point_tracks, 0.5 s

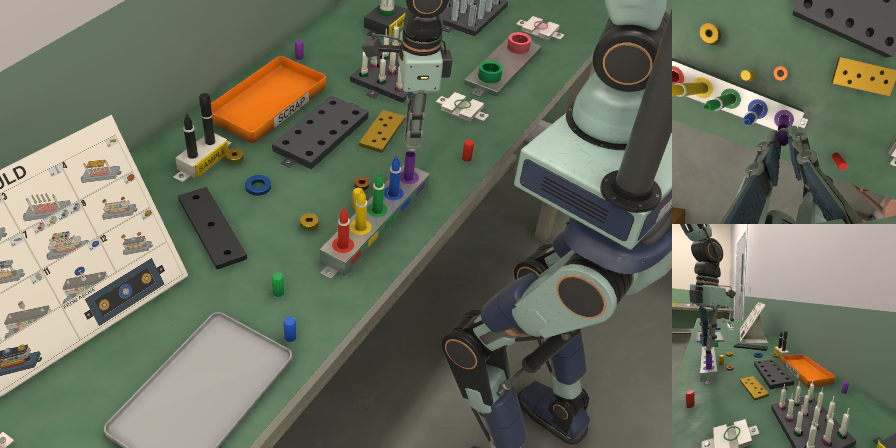R 136 -159 1466, -1 71 70, -3 -70 71, 13. Base. Camera 1051, 1 -71 -70
0: (417.4, 76.2, 1.382)
1: (413.0, 138.9, 1.455)
2: (411.2, 127.4, 1.478)
base: (0.000, 0.000, 0.000)

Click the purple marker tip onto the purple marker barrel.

0: (415.9, 87.5, 1.398)
1: (411.3, 147.9, 1.473)
2: (409.8, 138.4, 1.492)
